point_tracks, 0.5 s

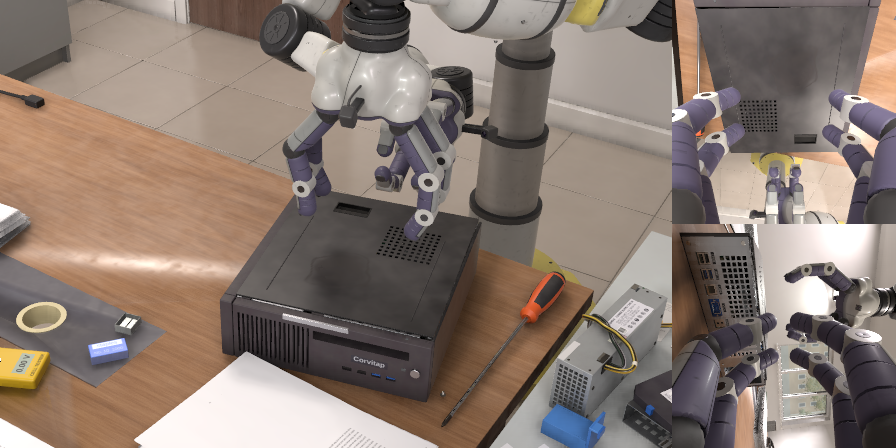R 105 -95 1604, -31 43 -85, 5 -88 -46, 18, tips 29 -22 235, 29 21 234, -29 21 234, -29 -21 234. L 43 -30 1410, -3 84 54, -94 -20 27, 125, tips 30 76 234, 29 -75 235, -29 -76 234, -29 75 235. Camera 930, 2 -84 -55
0: (421.1, 134.5, 1.706)
1: (401.5, 172.7, 1.612)
2: (403.5, 150.7, 1.595)
3: (0.029, -0.022, 0.235)
4: (0.029, 0.021, 0.234)
5: (-0.029, 0.021, 0.234)
6: (-0.029, -0.021, 0.234)
10: (370.0, 123.2, 1.345)
11: (316.4, 191.1, 1.430)
12: (417.1, 212.0, 1.391)
13: (0.030, 0.076, 0.234)
14: (0.029, -0.075, 0.235)
15: (-0.029, -0.076, 0.234)
16: (-0.029, 0.075, 0.235)

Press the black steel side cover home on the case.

0: (427.8, 83.3, 1.710)
1: (405.5, 147.7, 1.640)
2: (413.5, 63.9, 1.576)
3: (0.029, -0.073, 0.234)
4: (0.029, 0.072, 0.234)
5: (-0.029, 0.072, 0.234)
6: (-0.029, -0.073, 0.234)
10: (389.9, 80.2, 1.321)
11: (335.2, 151.9, 1.406)
12: (436.5, 171.6, 1.368)
13: (0.030, 0.074, 0.234)
14: (0.029, -0.074, 0.235)
15: (-0.029, -0.075, 0.234)
16: (-0.029, 0.074, 0.234)
